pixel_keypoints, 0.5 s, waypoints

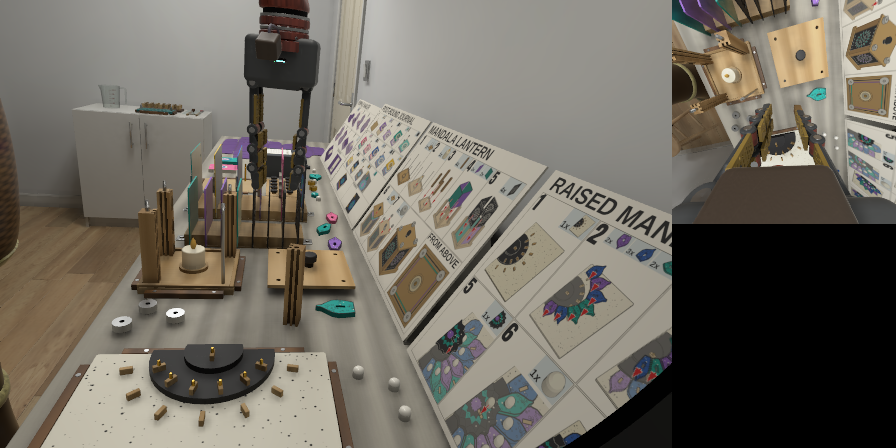R -84 -72 617, -10 93 35, 99 11 -2, 37. Base. Camera 359, 9 -94 -34

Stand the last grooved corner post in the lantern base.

R470324425443458432484466425 B500500500
